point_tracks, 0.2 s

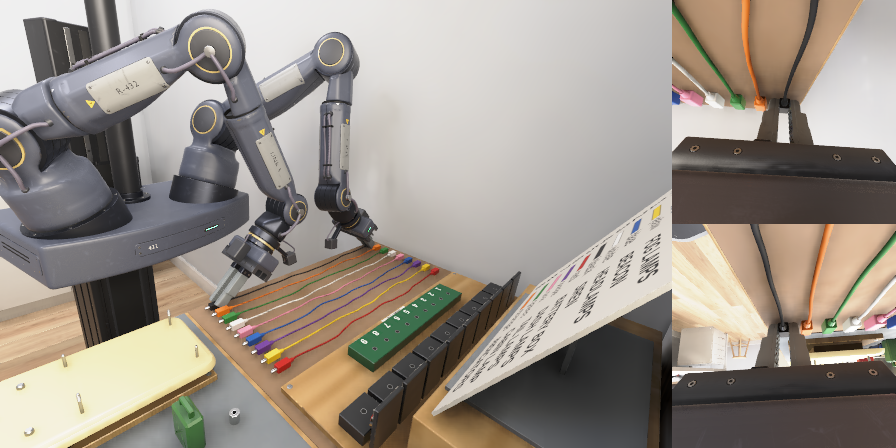R -223 144 638, -54 80 -25, 72 28 -64, 11. L 91 52 952, 44 52 73, -72 -28 63, 11. Base. Camera 382, 7 -94 -34
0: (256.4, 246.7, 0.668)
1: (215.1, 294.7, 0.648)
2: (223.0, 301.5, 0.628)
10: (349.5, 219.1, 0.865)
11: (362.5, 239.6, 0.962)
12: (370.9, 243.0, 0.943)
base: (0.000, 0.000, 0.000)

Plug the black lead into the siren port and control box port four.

0: (257.1, 239.5, 0.662)
1: (217.5, 289.3, 0.640)
2: (222.6, 293.6, 0.627)
10: (350.7, 213.6, 0.858)
11: (364.9, 235.7, 0.952)
12: (370.4, 237.9, 0.939)
base: (0.000, 0.000, 0.001)
